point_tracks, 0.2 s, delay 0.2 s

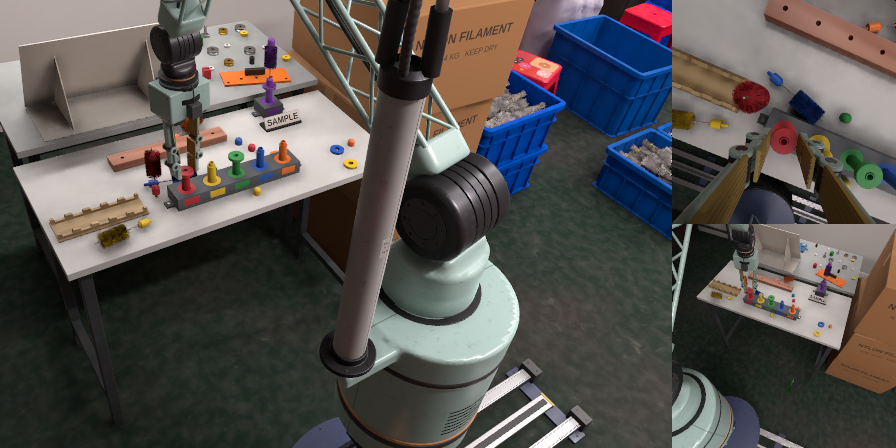R -388 -151 1578, -11 74 66, 64 -46 62, 42. Base. Camera 1858, 11 -74 -67
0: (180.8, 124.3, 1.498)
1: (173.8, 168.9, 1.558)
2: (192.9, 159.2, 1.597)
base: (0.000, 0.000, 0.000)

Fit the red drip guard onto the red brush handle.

0: (180.9, 124.6, 1.498)
1: (171.7, 170.2, 1.555)
2: (194.9, 158.5, 1.601)
